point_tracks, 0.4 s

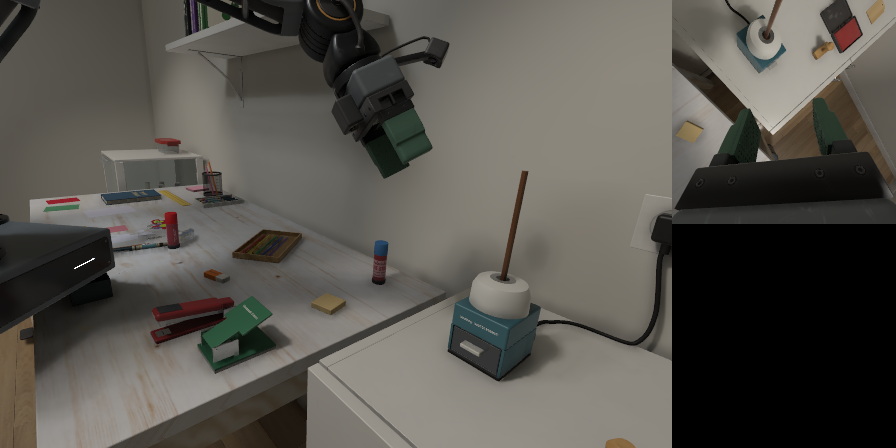R 81 -82 443, 47 88 -2, 17 -12 -98, 60. Camera 365, 4 -96 -29
0: (354.6, 70.2, 0.445)
1: (390.6, 164.7, 0.482)
2: (413.9, 145.0, 0.404)

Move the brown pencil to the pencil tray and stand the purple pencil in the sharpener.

0: (382.6, 85.3, 0.427)
1: (426.3, 170.7, 0.483)
2: (447.7, 169.9, 0.404)
